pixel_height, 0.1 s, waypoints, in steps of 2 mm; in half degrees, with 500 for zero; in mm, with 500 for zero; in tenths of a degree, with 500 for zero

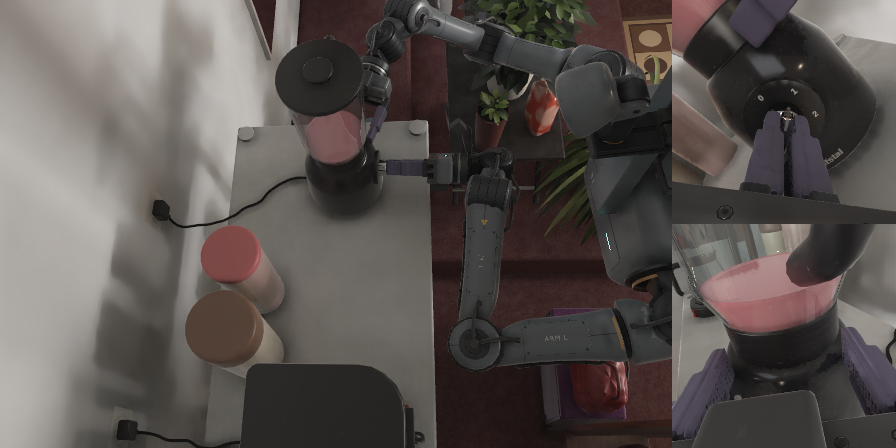R -112 1073 657, -40 10 -91, -92 0 40, 90. L -26 1142 599, -99 5 11, 11 80 59, 9. Base. Camera 2688, -12 92 38, 99 13 0

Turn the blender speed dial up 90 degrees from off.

R347131805500500500498 L392167773427503508492 B500500500
